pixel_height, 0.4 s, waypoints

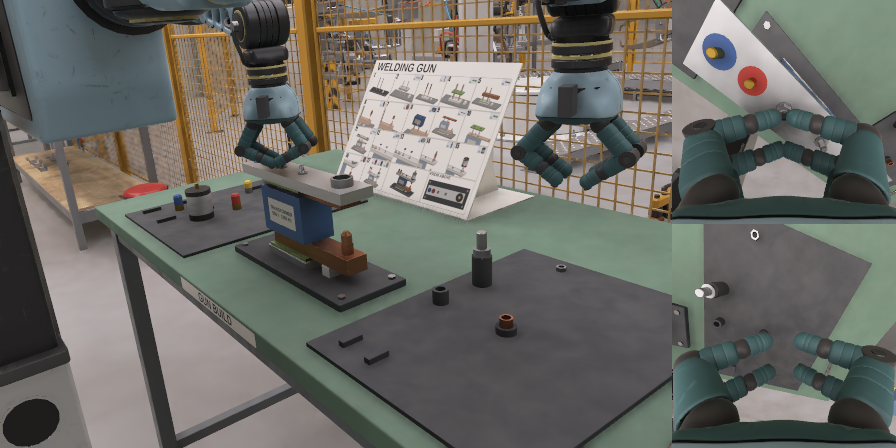R 253 216 663, 0 100 0, 81 0 -59, 18, tips 19 -17 109, 19 17 109, -19 17 109, -19 -16 109. L -110 232 930, 0 100 1, 98 0 -19, 3, tips 19 9 109, 19 -10 108, -19 -6 107, -19 5 107. Base. Camera 381, -3 33 94, 100 9 0

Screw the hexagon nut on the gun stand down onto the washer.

R574188165500500500501t500500500i500500500m500500500r500500500 L270169148500629501497t500491493i500513491m500510493r500491492 B500500500
